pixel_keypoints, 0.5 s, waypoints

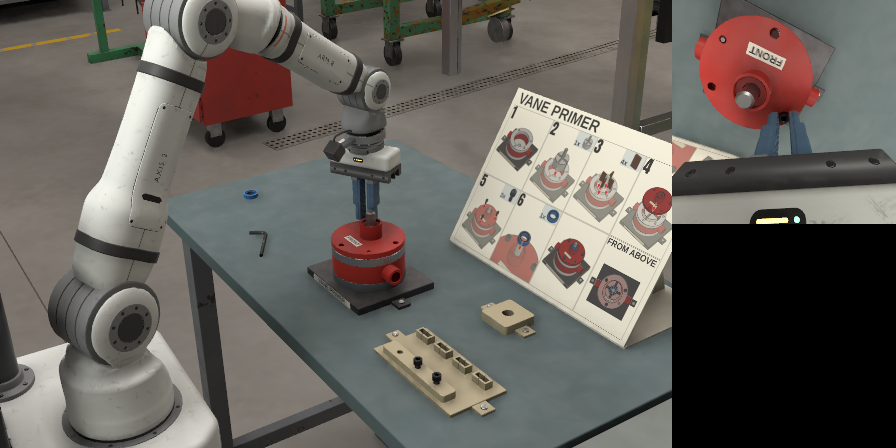R 53 -19 1545, 4 90 44, -86 -19 47, 12. Camera 1632, -4 -89 -45

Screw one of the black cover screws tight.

R528384500542486497518478502
